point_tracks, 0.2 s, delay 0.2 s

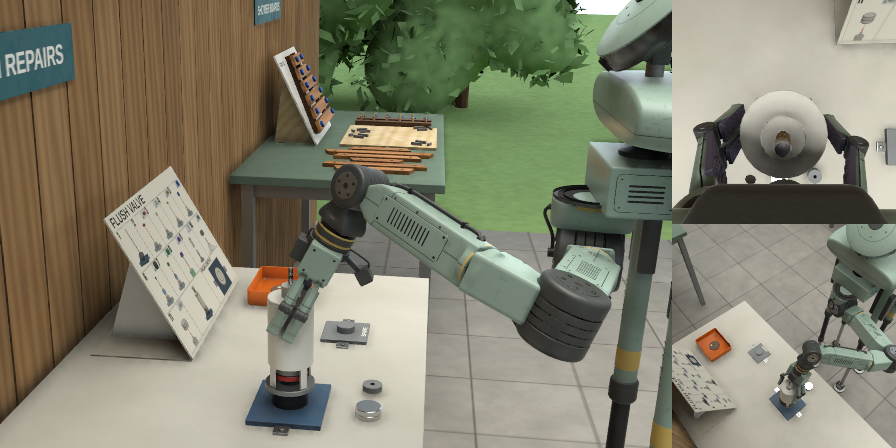R -77 151 1346, -46 83 30, 12 -28 95, 94. Base. Camera 691, 2 -96 -29
0: (321.4, 255.9, 1.310)
1: (280.5, 332.1, 1.292)
2: (292.6, 304.5, 1.400)
base: (0.000, 0.000, 0.000)

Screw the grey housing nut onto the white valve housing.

0: (327.4, 252.9, 1.308)
1: (287.4, 330.4, 1.287)
2: (298.3, 301.8, 1.400)
